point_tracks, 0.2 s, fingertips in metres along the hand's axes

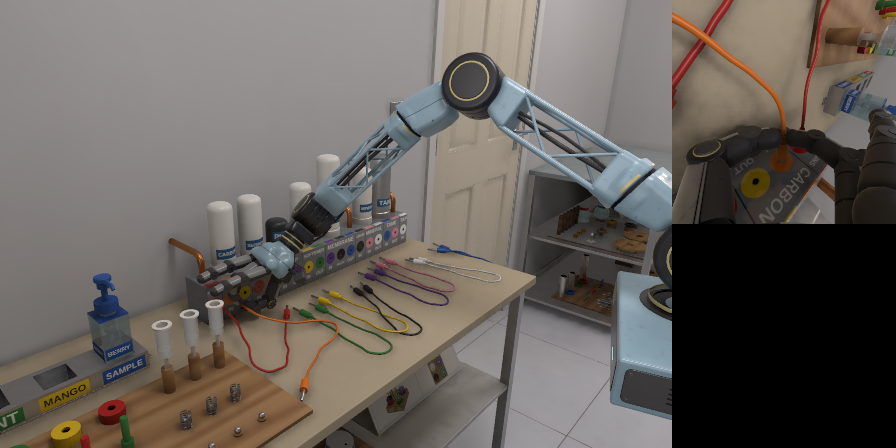R -223 192 1188, -61 77 -16, -47 -51 -72, 3, tips 0 -15 156, 30 113 166, 0 11 159, -30 114 166. Base. Camera 1415, 0 -95 -33
0: (271.5, 265.1, 1.206)
1: (241.7, 307.8, 1.196)
2: (235.7, 303.9, 1.180)
3 thumb: (0.000, -0.015, 0.156)
4 index: (0.030, 0.113, 0.166)
5 middle: (0.000, 0.011, 0.159)
6 ring: (-0.030, 0.114, 0.166)
base: (0.000, 0.000, 0.000)

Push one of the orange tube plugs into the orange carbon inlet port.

0: (268.8, 263.3, 1.214)
1: (238.7, 305.4, 1.203)
2: (233.5, 302.0, 1.188)
3 thumb: (0.000, 0.006, 0.143)
4 index: (0.030, 0.105, 0.171)
5 middle: (0.000, -0.022, 0.132)
6 ring: (-0.030, 0.106, 0.171)
